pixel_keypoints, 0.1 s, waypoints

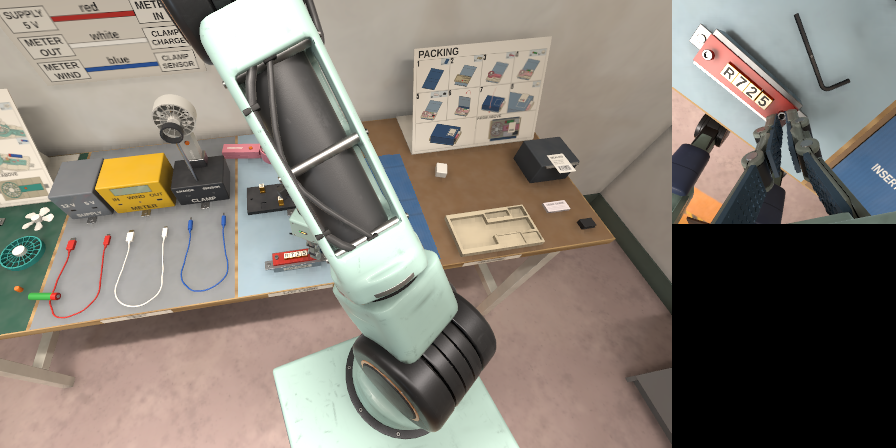R -46 64 800, 0 55 84, 39 -77 50, 8. Base. Camera 754, 0 -56 -83

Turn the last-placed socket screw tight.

R477498499477542502483533496 B500500500
